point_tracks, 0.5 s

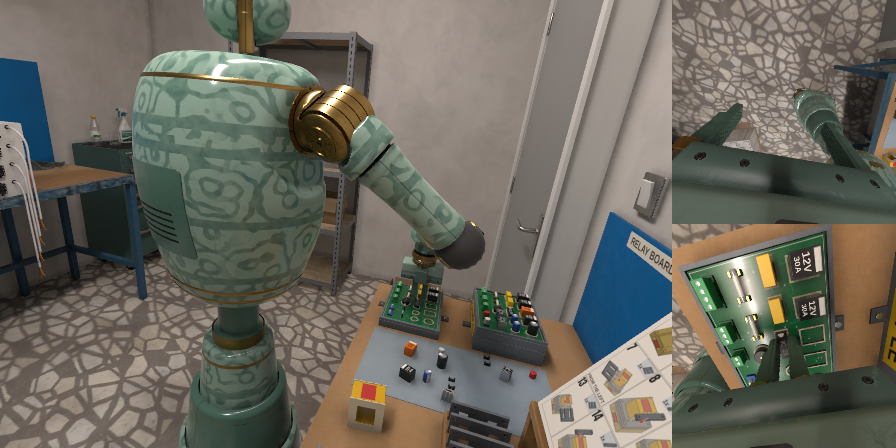R 236 221 1018, -7 95 32, 94 16 -28, 13. L -314 -330 1269, -7 95 31, 77 25 -59, 110. Base. Camera 554, 7 -95 -32
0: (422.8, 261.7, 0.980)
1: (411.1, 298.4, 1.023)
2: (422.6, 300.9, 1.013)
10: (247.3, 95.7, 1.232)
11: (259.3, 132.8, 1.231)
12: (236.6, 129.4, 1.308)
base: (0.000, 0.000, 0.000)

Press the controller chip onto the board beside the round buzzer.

0: (422.5, 262.6, 0.982)
1: (409.1, 298.9, 1.026)
2: (424.1, 302.2, 1.014)
10: (247.4, 95.8, 1.233)
11: (259.4, 133.0, 1.231)
12: (236.8, 129.5, 1.308)
